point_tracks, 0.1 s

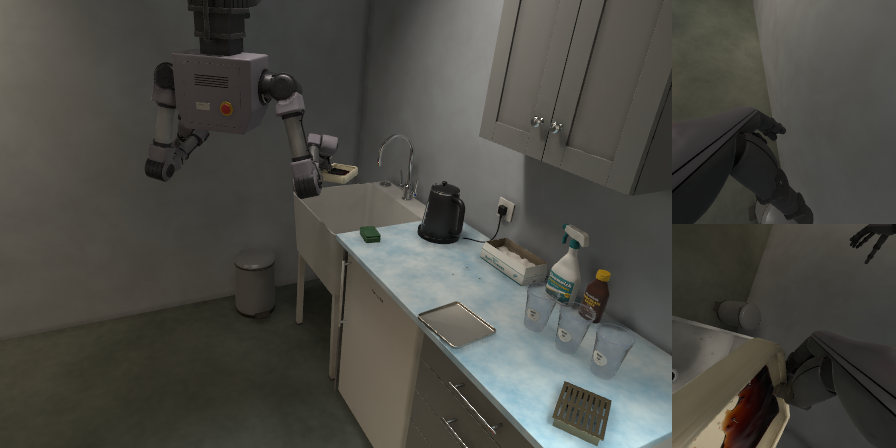R -43 -250 2201, 42 31 85, -90 5 43, 0, tips 15 42 124, 21 56 126, 5 53 124, -11 49 122, -29 50 109. L -732 -353 2292, 6 17 98, 81 -58 5, 96, tips 15 12 123, 26 -105 124, 5 -106 125, -16 -106 122, -40 -102 103. Base. Camera 914, 5 -90 -43
0: (313.6, 157.5, 2.098)
1: (327.5, 168.3, 2.197)
2: (323.6, 168.8, 2.205)
3: (0.015, 0.042, 0.124)
4: (0.021, 0.056, 0.126)
5: (0.005, 0.053, 0.124)
6: (-0.011, 0.049, 0.122)
7: (-0.029, 0.050, 0.109)
10: (172.2, 140.9, 2.174)
11: (192.0, 142.4, 2.295)
12: (171.9, 156.2, 2.290)
13: (0.015, 0.012, 0.123)
14: (0.026, -0.105, 0.124)
15: (0.005, -0.106, 0.125)
16: (-0.016, -0.106, 0.122)
17: (-0.040, -0.102, 0.103)
base: (0.000, 0.000, 0.000)

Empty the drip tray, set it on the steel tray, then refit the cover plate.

0: (313.9, 157.3, 2.098)
1: (327.8, 168.2, 2.196)
2: (324.0, 168.6, 2.204)
3: (0.019, 0.074, 0.107)
4: (0.019, 0.032, 0.115)
5: (0.005, 0.045, 0.120)
10: (172.6, 141.0, 2.175)
11: (192.4, 142.5, 2.296)
12: (172.2, 156.3, 2.290)
base: (-0.006, 0.021, 0.075)
